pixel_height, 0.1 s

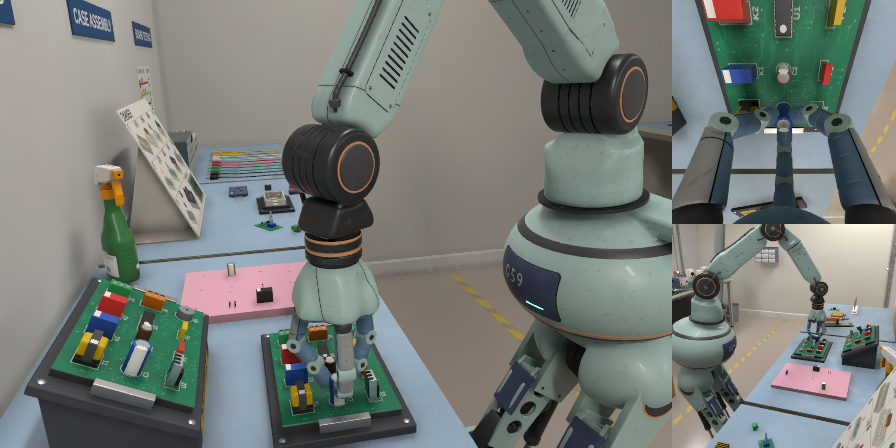R -7 350 509, 0 100 0, 95 0 -32, 11, tips 0 -14 144, 12 7 145, -12 7 145. Base. Camera 400, -1 31 95, 100 3 0

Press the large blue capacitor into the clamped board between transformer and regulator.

R338381046501500499489t500508496i489494493m511494493 B500500500
